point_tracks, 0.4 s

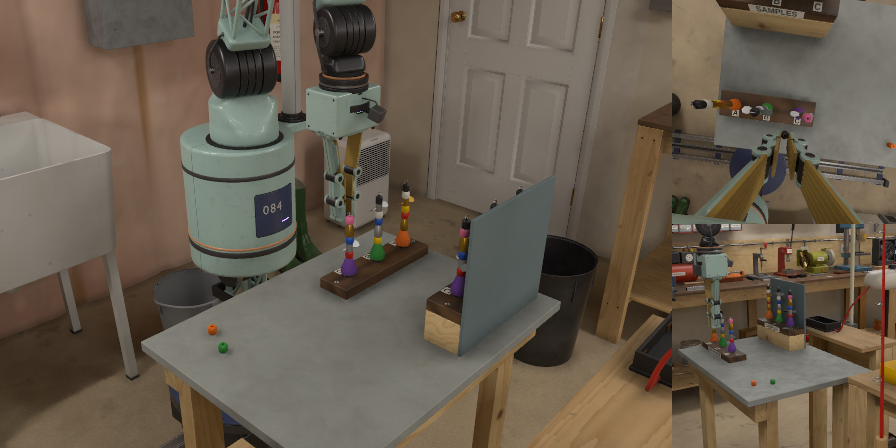R 13 -31 1326, 0 90 43, -69 31 -66, 12. Camera 682, 1 -90 -43
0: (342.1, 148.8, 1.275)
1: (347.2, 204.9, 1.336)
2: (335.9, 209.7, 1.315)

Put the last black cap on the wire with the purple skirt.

0: (343.9, 134.8, 1.255)
1: (348.7, 192.9, 1.315)
2: (337.6, 196.5, 1.298)
